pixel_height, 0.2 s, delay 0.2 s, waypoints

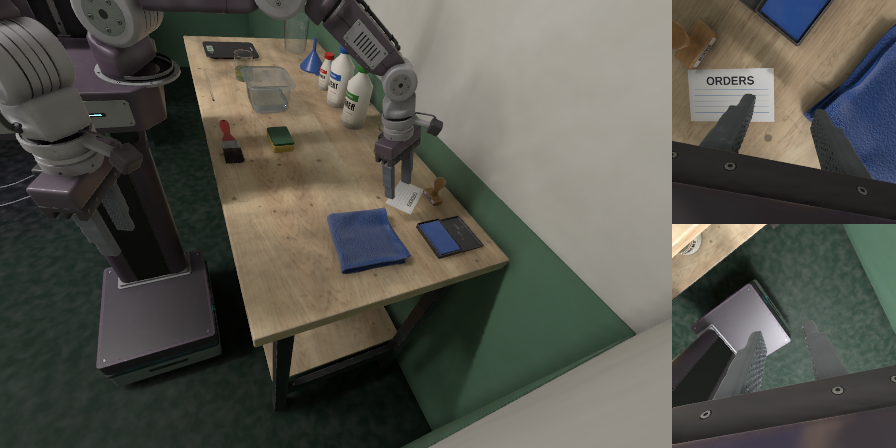R -285 421 317, 0 100 0, 2 0 -100, 40. L 231 482 598, 28 96 -5, -66 16 -73, 60. Camera 574, 11 73 67, 99 -15 0

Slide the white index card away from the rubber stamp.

R115234153 L407178089489468488500
